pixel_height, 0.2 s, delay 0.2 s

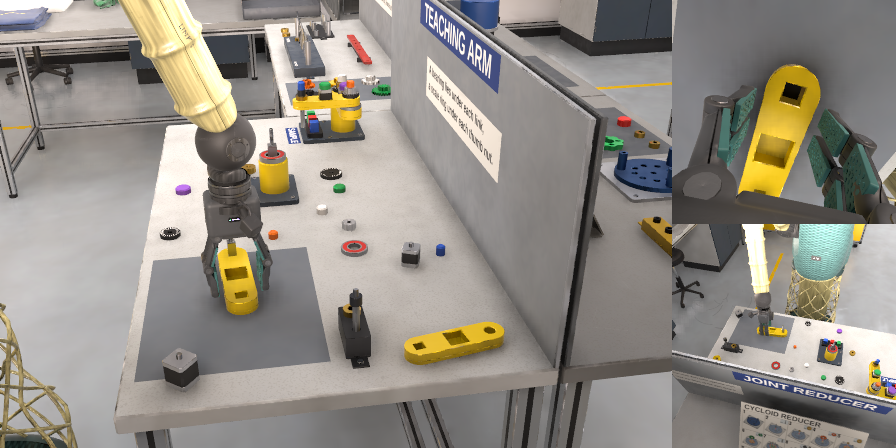R -169 616 995, -1 100 0, -97 -1 -24, 64. Base. Camera 652, -1 47 88, 100 2 0

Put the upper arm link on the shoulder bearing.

R238284022500500500500 B500500500
